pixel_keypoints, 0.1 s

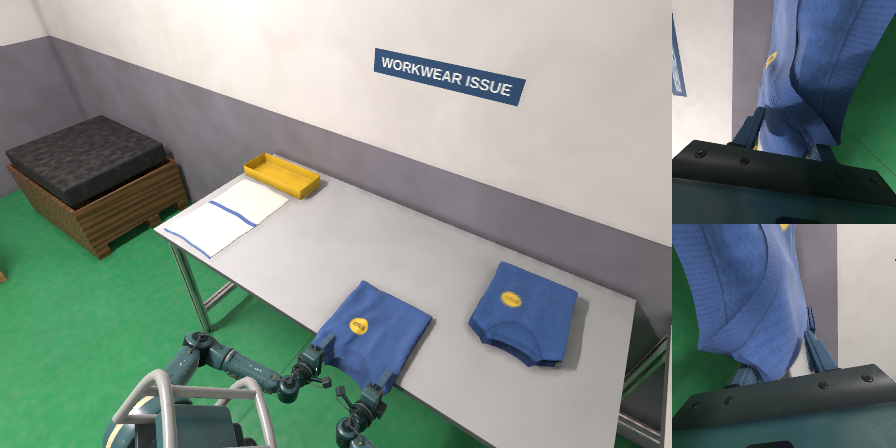R 153 472 1164, 59 -39 71, 10 -84 -54, 55. L -20 391 1263, 57 -42 71, -10 82 57, 53. Base. Camera 1923, 0 -75 -66

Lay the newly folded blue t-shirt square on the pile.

R527776497546742495550722498 L470715497491687495493668499 B500500500
